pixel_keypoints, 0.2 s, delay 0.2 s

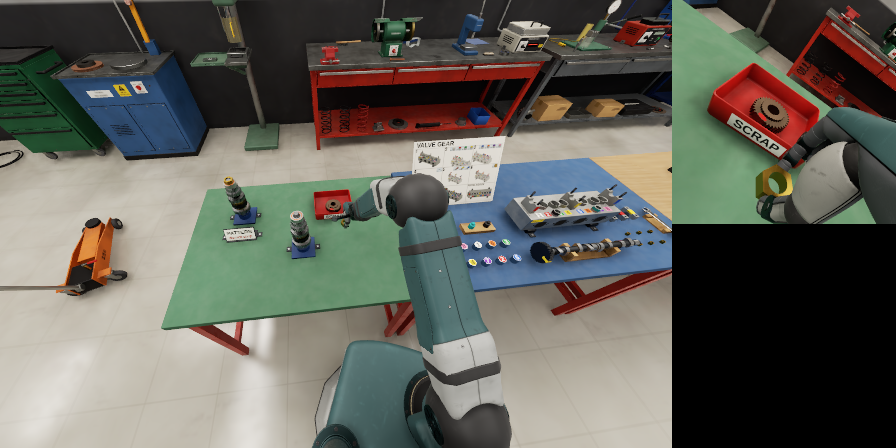R 40 -10 973, -14 61 78, -4 -79 61, 15, tips 15 25 124, 15 67 125, 6 44 68. Base. Camera 842, 0 -62 -79

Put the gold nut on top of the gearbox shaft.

R499449409496486421495480413t501514496i501487497m500500496 B500500500
